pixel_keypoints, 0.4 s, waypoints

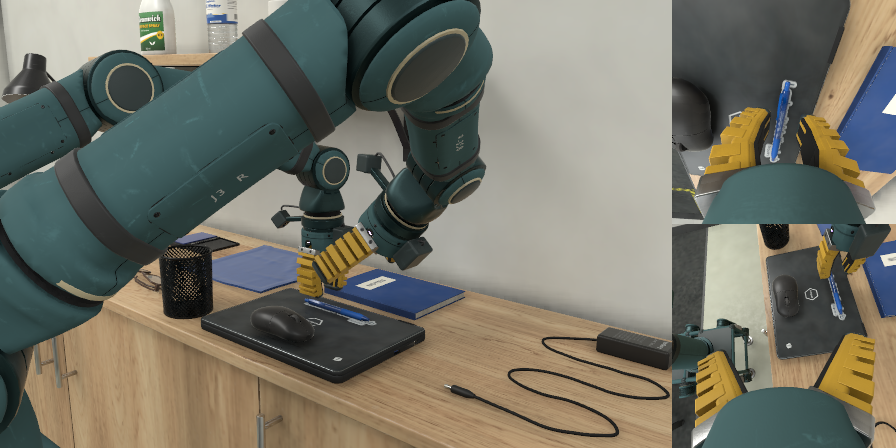R 24 52 867, -50 59 63, 69 -17 71, 87. L -21 101 1106, 1 97 23, 66 -17 73, 31. Camera 410, 0 -97 -23

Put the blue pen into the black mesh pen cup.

R570474500489572500543546500 L486513505496612503477622507
